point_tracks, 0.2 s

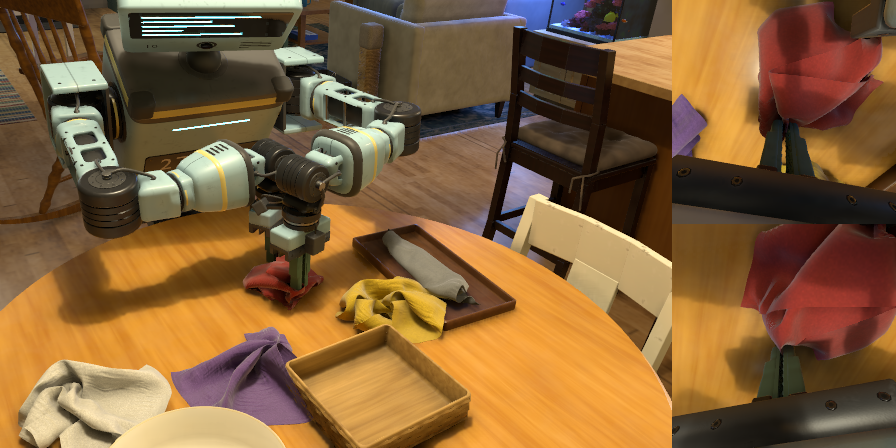R -128 64 1350, -4 89 46, -40 40 -82, 2. L -68 106 1231, -5 88 46, 64 -32 70, 6. Base. Camera 717, 5 -88 -47
0: (272.1, 201.2, 1.295)
1: (274.6, 252.1, 1.359)
2: (269.5, 256.8, 1.340)
10: (300.2, 222.6, 1.176)
11: (303.0, 277.1, 1.240)
12: (293.4, 282.5, 1.222)
base: (0.000, 0.000, 0.000)

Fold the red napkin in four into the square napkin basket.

0: (262.9, 196.2, 1.278)
1: (265.6, 247.5, 1.343)
2: (261.0, 253.0, 1.323)
10: (300.0, 222.6, 1.176)
11: (302.8, 277.1, 1.240)
12: (293.5, 282.4, 1.222)
